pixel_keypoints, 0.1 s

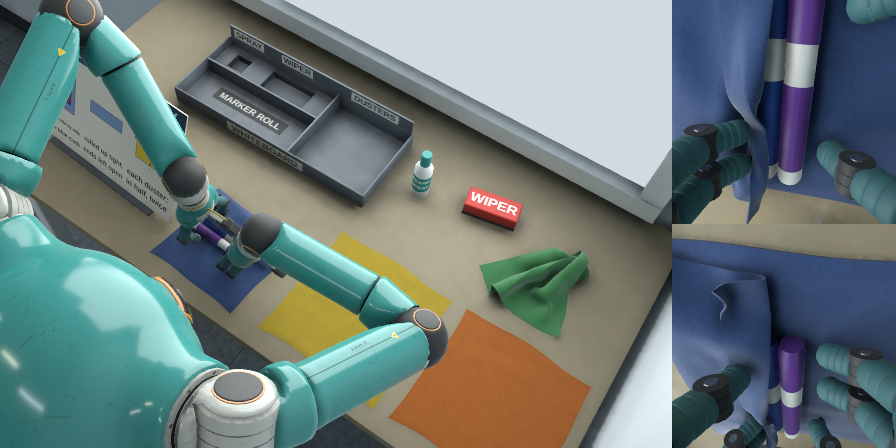R -183 52 1415, -27 15 95, -59 75 -29, 40, tips 0 -29 146, 12 28 147, -12 28 147. L -257 3 1447, -1 35 94, -60 75 -29, 40, tips 0 29 146, 12 -28 146, -12 -28 147. Base. Camera 1264, 3 -53 -85

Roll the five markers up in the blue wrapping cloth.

R415529500413524500396557501t500500499i500500500m500500500 L360468500359521499380484500t500500500i500500500m500499500 B500500500
